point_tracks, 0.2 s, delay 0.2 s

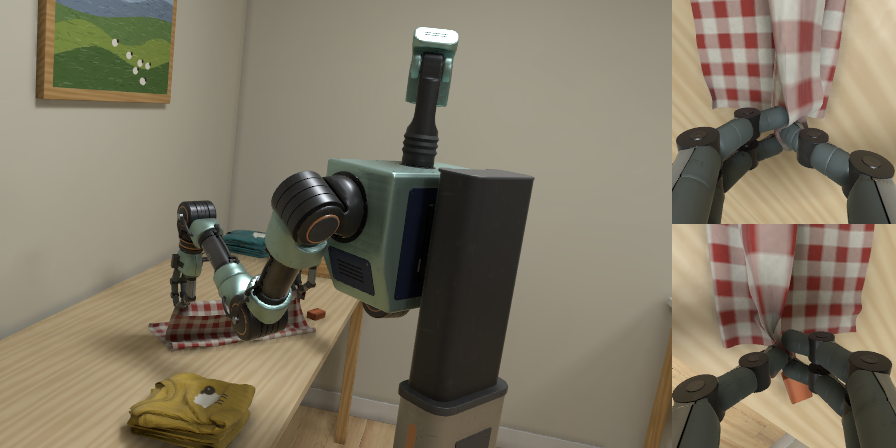R -104 183 1764, -27 91 32, -60 -42 68, 0, tips 0 -6 142, 12 6 145, -12 6 144. L -377 192 1542, -23 91 36, 52 42 -74, 0, tips 0 6 143, 12 -5 144, -12 -7 144. Base. Camera 646, 12 -97 -19
0: (308.7, 250.0, 1.725)
1: (299.8, 290.0, 1.757)
2: (295.8, 286.5, 1.770)
3: (0.000, -0.006, 0.142)
4: (0.012, 0.006, 0.145)
5: (-0.012, 0.006, 0.144)
10: (188.5, 258.2, 1.499)
11: (182.6, 303.7, 1.535)
12: (179.8, 299.4, 1.549)
13: (0.000, 0.006, 0.143)
14: (0.012, -0.005, 0.144)
15: (-0.012, -0.007, 0.144)
base: (0.000, 0.000, 0.000)

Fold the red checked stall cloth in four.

0: (319.7, 246.4, 1.701)
1: (305.6, 285.2, 1.736)
2: (301.3, 281.1, 1.747)
3: (0.000, 0.012, 0.132)
4: (0.012, -0.009, 0.137)
5: (-0.012, -0.009, 0.137)
10: (192.4, 254.4, 1.465)
11: (186.4, 298.4, 1.512)
12: (184.8, 293.3, 1.527)
13: (0.000, -0.012, 0.132)
14: (0.012, 0.008, 0.137)
15: (-0.012, 0.007, 0.138)
